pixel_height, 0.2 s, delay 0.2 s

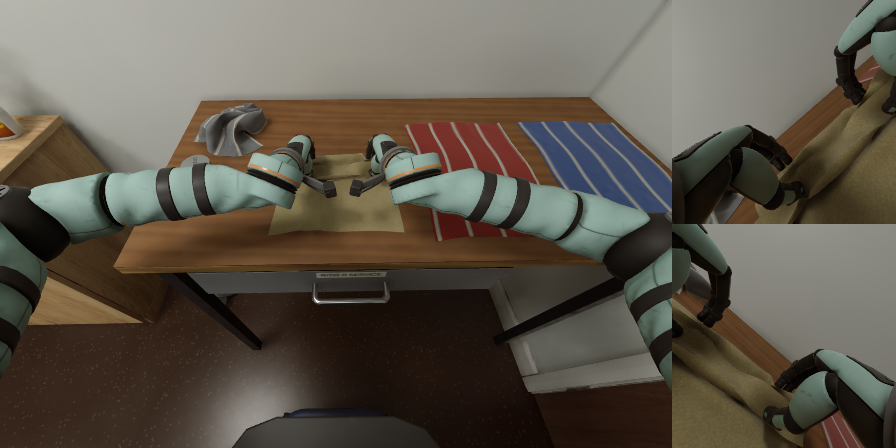R 77 380 439, -14 88 45, 0 -45 89, 23, tips 13 22 104, 18 56 105, 4 59 105. L -55 380 435, 14 88 45, 1 45 -89, 24, tips 13 -23 104, 17 -58 105, 3 -60 104. Base. Head 0 39. Camera 525, 0 81 59, 100 0 0

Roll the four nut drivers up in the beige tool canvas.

R371162147520500500496t500501500i500498499m500497500 L309163148520500500493t500497499i500503500m500503500 B500500500
